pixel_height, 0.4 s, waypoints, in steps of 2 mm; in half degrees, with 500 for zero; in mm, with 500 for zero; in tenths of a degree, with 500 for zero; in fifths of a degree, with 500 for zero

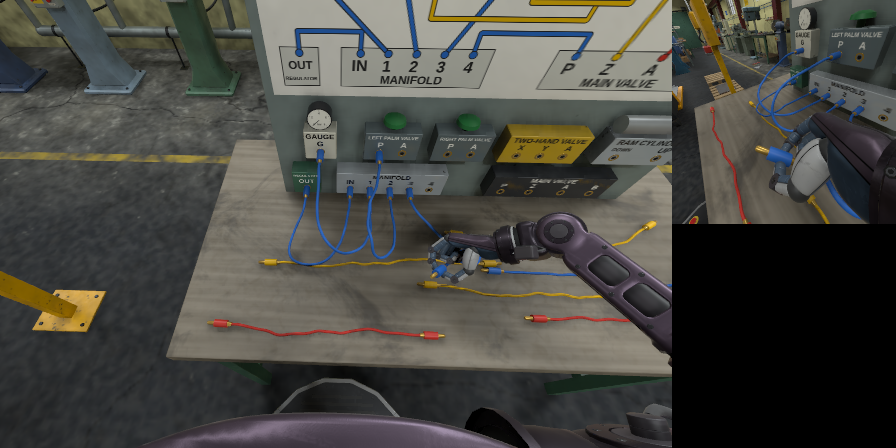R 189 514 236, -53 72 -45, -55 11 83, 5, tips 14 25 91, 16 47 93, 5 38 52, -9 36 47, -18 36 42. Base. Head 2 56. Camera 1446, 0 83 56, 100 0 0

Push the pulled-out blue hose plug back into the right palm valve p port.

R439252473467540511495t502512495i503485491m500500500r500500500l501499501 B500500500
